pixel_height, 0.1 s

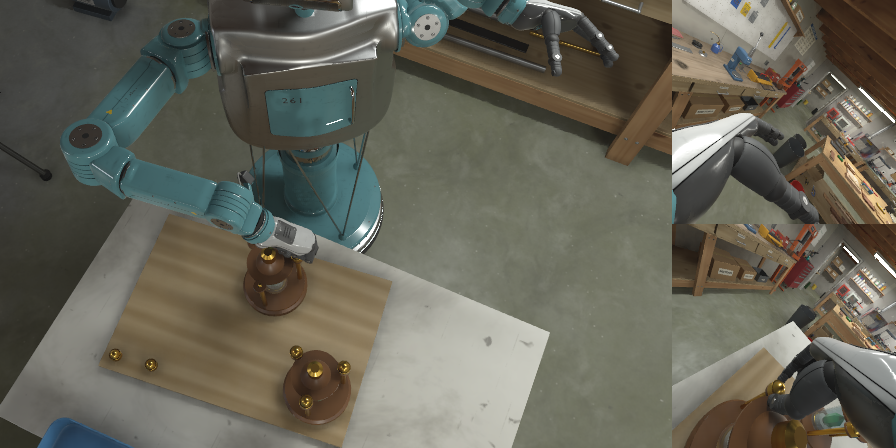R -70 1268 514, 0 100 0, 97 0 -22, 9, tips 15 30 124, 16 64 125, 7 43 71. L 410 937 720, 37 15 -92, -89 -23 -40, 96, tips 15 12 123, 21 -106 124, 4 -106 125. Camera 1437, 0 91 42, 100 0 0

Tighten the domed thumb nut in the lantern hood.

R296253169500540500491t501514496i501488497m500500498 L583062499
